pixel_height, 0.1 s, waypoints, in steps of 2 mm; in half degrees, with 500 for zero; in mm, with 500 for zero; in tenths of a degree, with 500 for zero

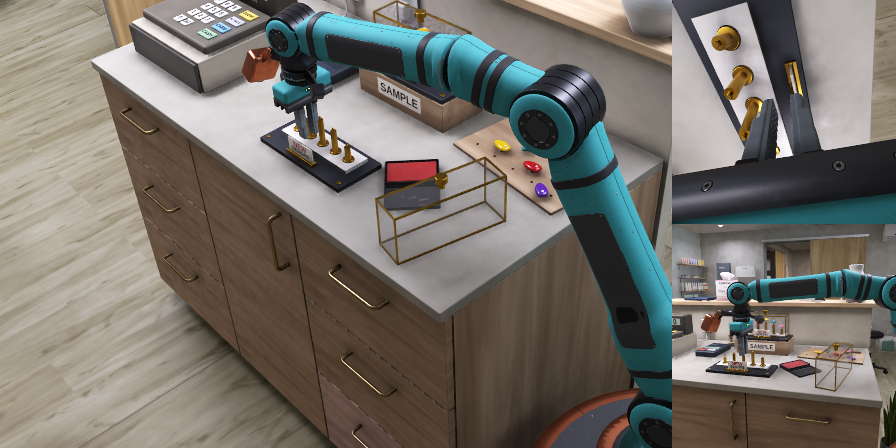R -160 1022 1565, 0 100 0, -78 1 -62, 14. Base. Camera 1971, -6 63 77, 99 10 0

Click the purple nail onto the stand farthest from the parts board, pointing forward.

R358124488501516498514 B500500500
